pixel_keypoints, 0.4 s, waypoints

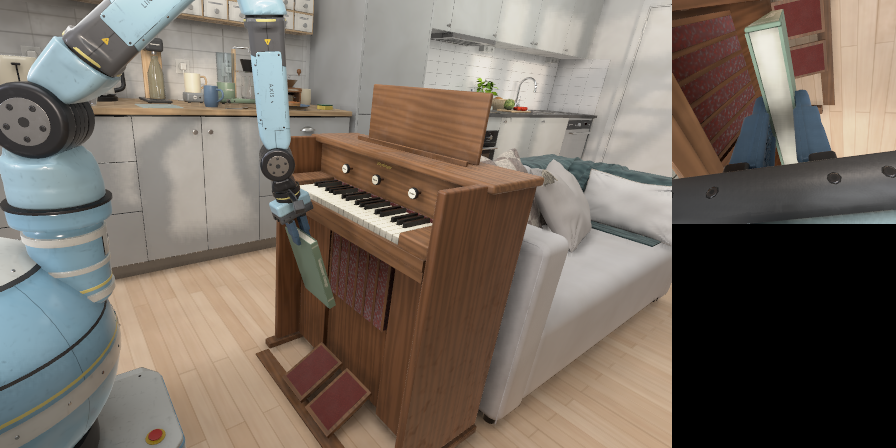R -93 34 1018, 21 83 52, -79 46 -40, 21. Camera 1106, 7 -93 -35

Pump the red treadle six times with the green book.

R460544558475590552469596561
